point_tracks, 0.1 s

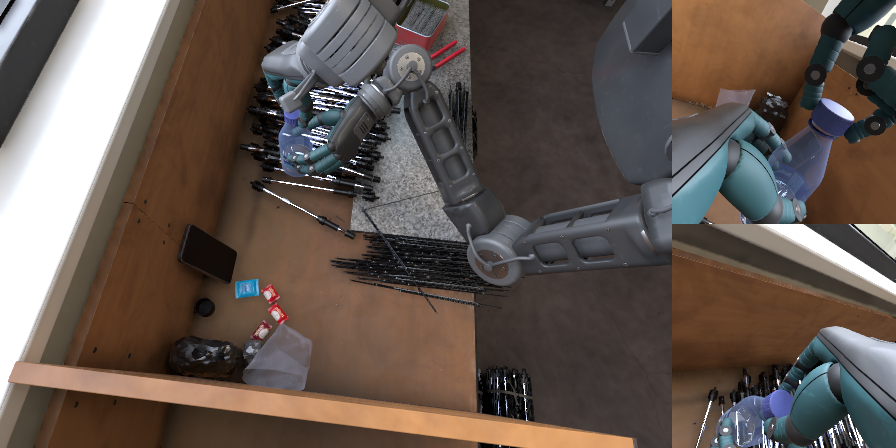R -66 -174 599, 1 40 92, -67 -68 30, 16, tips 15 23 125, 15 66 126, 7 44 74, -10 40 66. L -67 -137 681, -88 14 45, 5 -92 39, 42, tips 15 -17 124, 21 -74 125, 4 -75 126, -12 -72 122. Base. Camera 775, 0 -39 -92
0: (281.8, 46.5, 0.489)
1: (299.6, 116.9, 0.594)
2: (284.6, 102.9, 0.605)
3: (0.015, 0.023, 0.125)
4: (0.015, 0.066, 0.126)
5: (0.007, 0.044, 0.074)
6: (-0.010, 0.040, 0.066)
10: (359.0, 127.9, 0.627)
11: (298.1, 130.3, 0.693)
12: (294.8, 160.1, 0.669)
13: (0.015, -0.017, 0.124)
14: (0.021, -0.074, 0.125)
15: (0.004, -0.075, 0.126)
16: (-0.012, -0.072, 0.122)
base: (0.000, 0.000, 0.000)

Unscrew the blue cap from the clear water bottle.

0: (281.7, 46.4, 0.489)
1: (296.4, 114.0, 0.596)
2: (287.5, 105.7, 0.602)
3: (0.015, 0.029, 0.124)
4: (0.016, 0.060, 0.124)
10: (359.1, 127.8, 0.627)
11: (297.7, 133.7, 0.690)
12: (295.2, 156.2, 0.671)
13: (0.017, -0.048, 0.115)
14: (0.021, -0.057, 0.121)
15: (0.004, -0.065, 0.123)
16: (-0.012, -0.070, 0.122)
